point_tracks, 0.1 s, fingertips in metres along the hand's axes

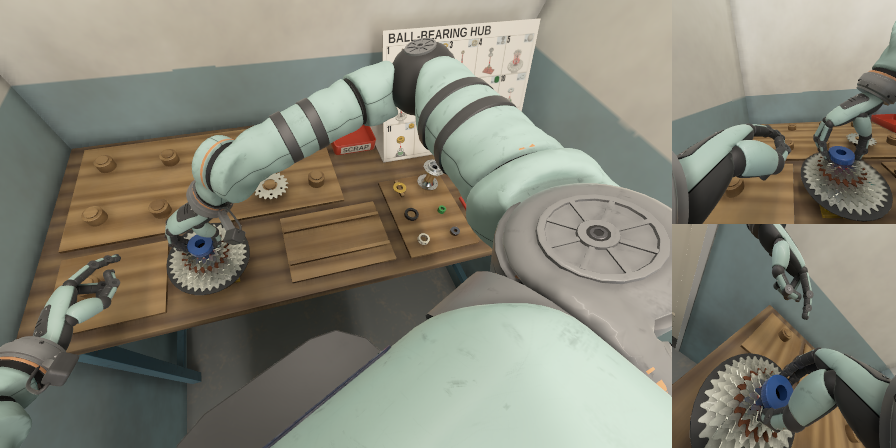R -244 37 528, -3 53 85, -99 7 -8, 40, tips 13 14 104, 18 67 105, 3 67 106. L -316 101 441, 42 -6 90, 60 76 -23, 0, tips 28 -65 80, 24 -92 101, 4 -34 54. Base. Camera 578, 5 -54 -84
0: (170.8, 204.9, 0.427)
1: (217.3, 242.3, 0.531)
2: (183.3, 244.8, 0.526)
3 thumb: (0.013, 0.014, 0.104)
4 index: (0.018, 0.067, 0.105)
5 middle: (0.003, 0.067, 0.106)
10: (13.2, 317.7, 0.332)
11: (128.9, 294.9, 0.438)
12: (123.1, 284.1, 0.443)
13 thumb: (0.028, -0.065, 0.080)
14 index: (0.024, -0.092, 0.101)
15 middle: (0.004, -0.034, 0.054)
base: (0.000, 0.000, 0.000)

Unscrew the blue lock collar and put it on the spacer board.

0: (170.9, 204.0, 0.426)
1: (212.5, 238.0, 0.534)
2: (188.0, 248.1, 0.522)
3 thumb: (0.014, 0.024, 0.103)
4 index: (0.018, 0.058, 0.104)
5 middle: (0.004, 0.060, 0.104)
10: (12.9, 318.0, 0.332)
11: (128.8, 295.1, 0.438)
12: (123.0, 284.3, 0.442)
13 thumb: (0.027, -0.066, 0.080)
